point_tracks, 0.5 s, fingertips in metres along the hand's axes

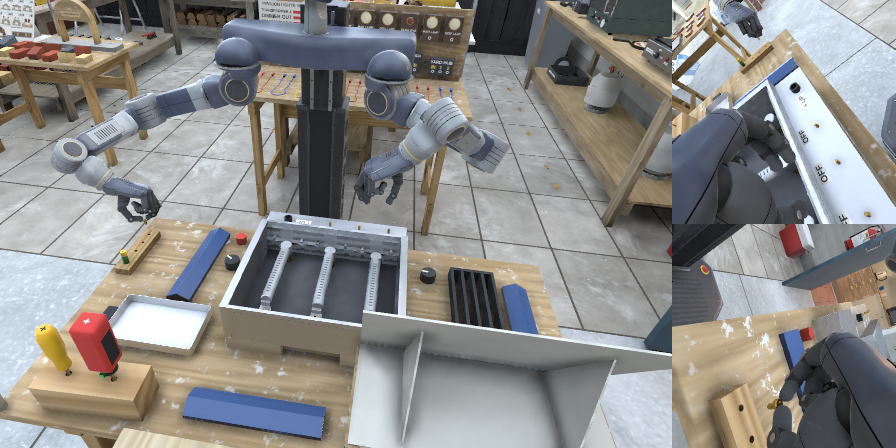R -506 -6 1120, 19 93 32, 92 -28 28, 0, tips 17 35 106, 19 55 108, 6 43 70, -10 41 62, -22 39 57. L 99 -60 971, -3 79 61, 99 12 -10, 35, tips 15 -22 124, 24 -72 125, 6 -72 125, -10 -40 66, -21 -39 59. Base. Camera 761, 4 -79 -61
0: (130.2, 177.5, 1.082)
1: (141.6, 221.9, 1.118)
2: (149.4, 219.8, 1.123)
3 thumb: (0.017, 0.035, 0.106)
4 index: (0.019, 0.055, 0.108)
5 middle: (0.006, 0.043, 0.070)
6 ring: (-0.010, 0.041, 0.062)
7 little: (-0.022, 0.039, 0.057)
10: (382.8, 150.3, 0.898)
11: (389.4, 198.2, 0.969)
12: (365.8, 195.6, 0.974)
13 thumb: (0.015, -0.022, 0.124)
14 index: (0.024, -0.072, 0.125)
15 middle: (0.006, -0.072, 0.125)
16 ring: (-0.010, -0.040, 0.066)
17 little: (-0.021, -0.039, 0.059)
base: (0.000, 0.000, 0.000)

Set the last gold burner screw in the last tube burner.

0: (130.8, 177.8, 1.083)
1: (142.2, 222.2, 1.118)
2: (150.0, 220.1, 1.123)
3 thumb: (0.017, 0.037, 0.106)
4 index: (0.019, 0.053, 0.108)
7 little: (-0.021, 0.039, 0.057)
10: (382.9, 150.2, 0.899)
11: (389.5, 198.1, 0.969)
12: (365.9, 195.5, 0.974)
13 thumb: (0.015, -0.023, 0.124)
